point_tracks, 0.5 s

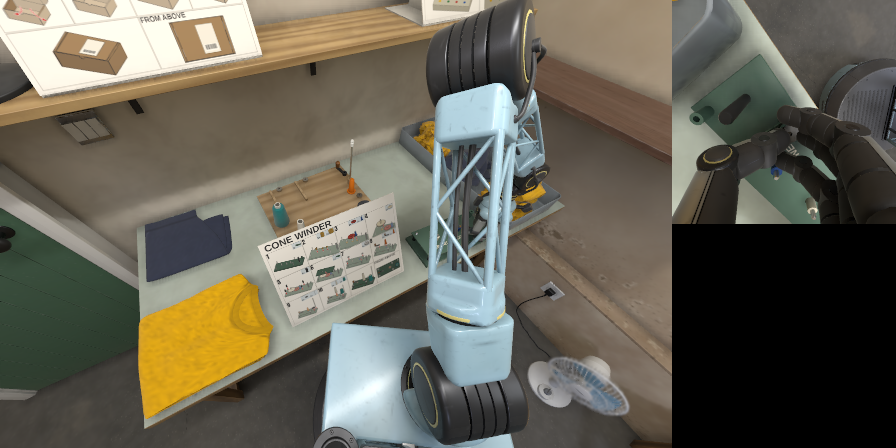R 506 20 898, -2 61 80, -22 77 -59, 7, tips 0 -5 170, 30 1 172, 0 26 180, -30 0 172. Base. Camera 1597, 0 -59 -81
0: (493.2, 206.6, 0.802)
1: (475.4, 225.6, 0.906)
2: (476.3, 231.6, 0.890)
3: (0.000, -0.005, 0.170)
4: (0.030, 0.001, 0.172)
5: (0.000, 0.026, 0.180)
6: (-0.030, 0.000, 0.172)
base: (0.000, 0.000, 0.000)

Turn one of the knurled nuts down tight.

0: (493.9, 207.1, 0.803)
1: (476.6, 225.7, 0.907)
2: (476.8, 232.4, 0.889)
3: (0.000, -0.008, 0.170)
4: (0.030, 0.003, 0.172)
5: (0.000, 0.028, 0.179)
6: (-0.030, 0.003, 0.172)
base: (0.000, 0.000, -0.001)
